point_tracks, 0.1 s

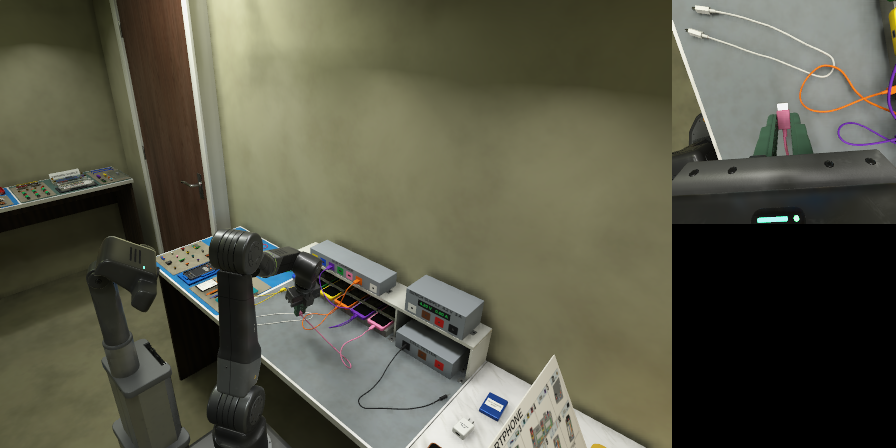R -127 306 1459, -18 76 62, 82 -24 52, 15. Base. Camera 1013, 1 -90 -43
0: (303.2, 287.4, 1.385)
1: (294.6, 311.8, 1.450)
2: (303.1, 308.4, 1.468)
base: (0.000, 0.000, 0.000)

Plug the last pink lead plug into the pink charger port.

0: (308.2, 278.7, 1.388)
1: (303.2, 301.5, 1.464)
2: (308.7, 300.4, 1.470)
